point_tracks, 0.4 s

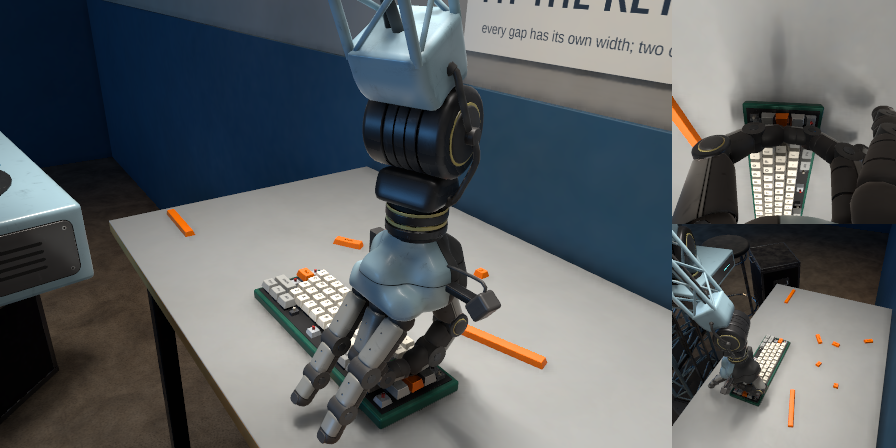R 76 164 609, -1 91 42, -84 22 -49, 0, tips 0 -11 155, 30 116 164, 0 6 157, -30 111 168. Camera 437, 1 -91 -42
0: (410.8, 278.3, 0.558)
1: (410.8, 369.4, 0.614)
2: (396.6, 375.9, 0.604)
3: (0.000, -0.011, 0.155)
4: (0.030, 0.116, 0.164)
5: (0.000, 0.006, 0.157)
6: (-0.030, 0.111, 0.168)

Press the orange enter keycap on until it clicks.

0: (410.9, 279.7, 0.560)
1: (410.5, 370.5, 0.615)
2: (396.4, 376.9, 0.606)
3: (0.000, -0.003, 0.151)
4: (0.030, 0.108, 0.169)
5: (0.000, -0.009, 0.149)
6: (-0.030, 0.111, 0.167)
